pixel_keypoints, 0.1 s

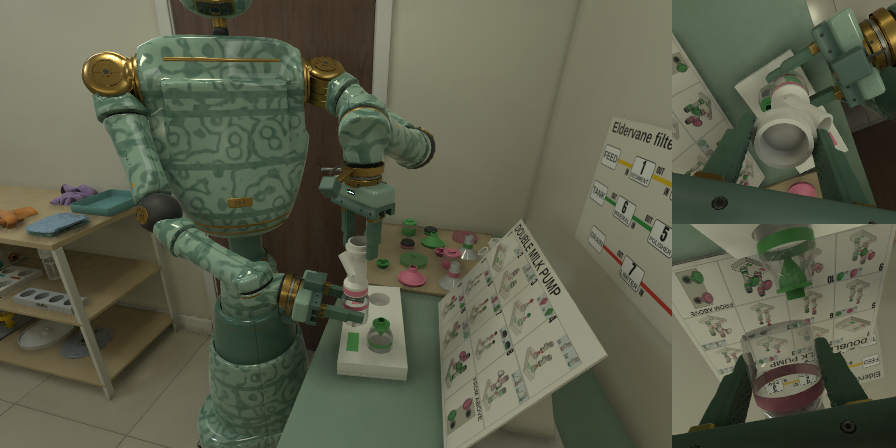R 44 164 673, 97 23 -1, 10 -41 91, 51. L 43 39 610, 0 91 42, -62 -33 71, 51. Base. Camera 1366, 0 -91 -40

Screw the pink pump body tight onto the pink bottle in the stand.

R462601500520638507522609493 L525436499512522493536541507 B500500500
